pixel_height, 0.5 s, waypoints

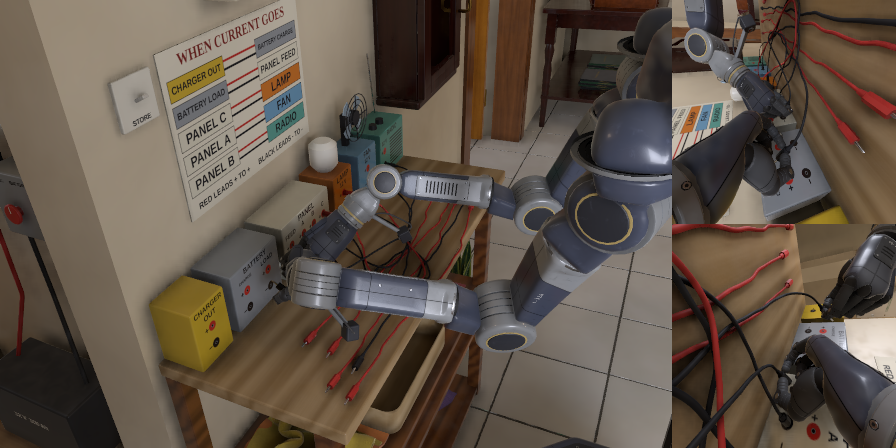R -109 737 1027, -56 77 30, -47 0 -88, 2, tips 18 35 106, 20 57 108, 7 45 62, -10 44 55, -22 42 50. L -147 682 891, -68 63 37, -48 0 -88, 1, tips 17 -35 107, 18 -58 108, 6 -46 63, -10 -43 55, -22 -42 50. Base. Camera 757, -4 52 85, 100 7 0

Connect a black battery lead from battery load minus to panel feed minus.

R304267022496507494499t501509495i501491495m500500501r499500500l500500500 L282290076500500500499t501491495i502510494m500501500r500500500l500501501
